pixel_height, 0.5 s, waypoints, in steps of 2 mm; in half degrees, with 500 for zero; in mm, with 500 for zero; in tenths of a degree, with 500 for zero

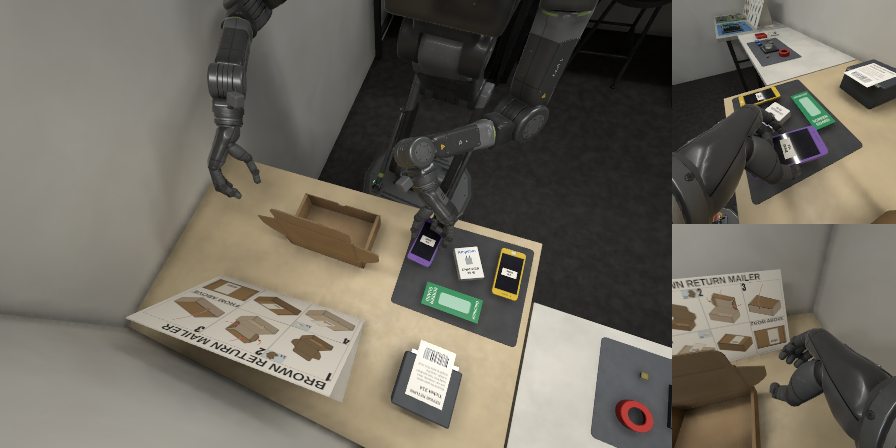R -300 613 367, 36 82 -45, -79 0 -62, 40, tips 15 19 124, 21 74 126, 4 75 125, -12 75 122, -27 77 109. L 123 771 267, -26 84 -48, -88 0 48, 35, tips 15 -11 124, 15 -79 125, 6 -44 65, -10 -40 58, -21 -41 53. Base. Camera 1637, -13 91 38, 99 14 0

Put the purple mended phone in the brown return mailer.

R245185512500500500501t500499500i500500500m500500500r500500500l500500500 L425235446499515500485t501479497i502521496m500499497r500498498l500499499 B500500500
